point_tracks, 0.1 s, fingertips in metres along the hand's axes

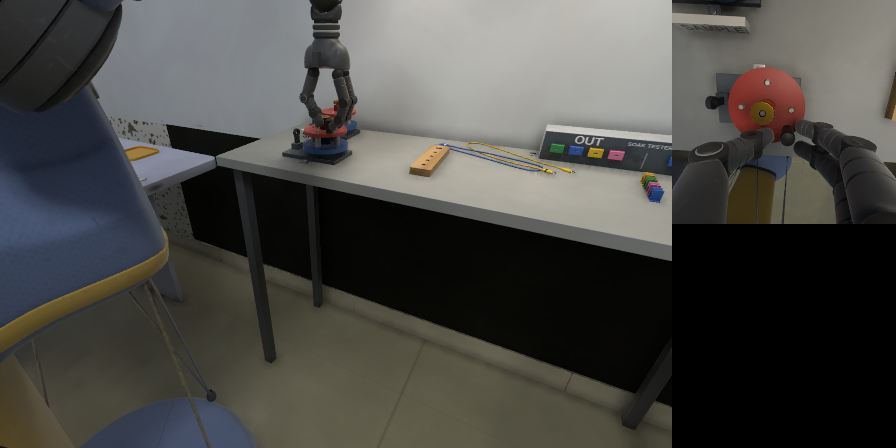R -21 -256 863, 0 87 49, 87 24 -44, 26, tips 0 -25 177, 15 24 178, -15 24 178. Base. Camera 1152, -2 -87 -48
0: (325.8, 65.3, 0.804)
1: (318.6, 117.6, 0.873)
2: (334.7, 119.7, 0.853)
3 thumb: (0.000, -0.025, 0.177)
4 index: (0.015, 0.024, 0.178)
5 middle: (-0.015, 0.024, 0.178)
base: (0.000, 0.000, 0.000)

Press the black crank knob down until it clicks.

4 index: (0.015, 0.023, 0.178)
5 middle: (-0.015, 0.023, 0.178)
